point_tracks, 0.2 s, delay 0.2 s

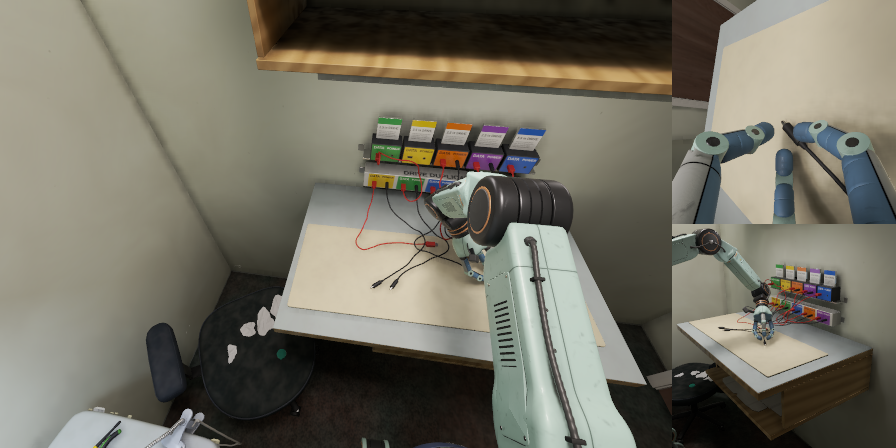R 436 137 790, 60 77 19, -51 19 84, 22, tips 0 -19 147, 16 10 146, -17 10 147. Base. Head 8 50. Camera 1554, 0 -64 -77
0: (466.9, 239.1, 0.766)
1: (495.9, 270.9, 0.772)
2: (481.4, 271.6, 0.807)
3: (0.000, -0.019, 0.147)
4: (0.016, 0.010, 0.146)
5: (-0.017, 0.010, 0.147)
base: (0.000, 0.000, 0.000)
head: (0.141, 0.871)

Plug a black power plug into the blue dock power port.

0: (466.1, 243.6, 0.778)
1: (495.1, 274.7, 0.783)
2: (480.8, 275.3, 0.819)
3: (0.000, -0.020, 0.147)
4: (0.017, 0.010, 0.147)
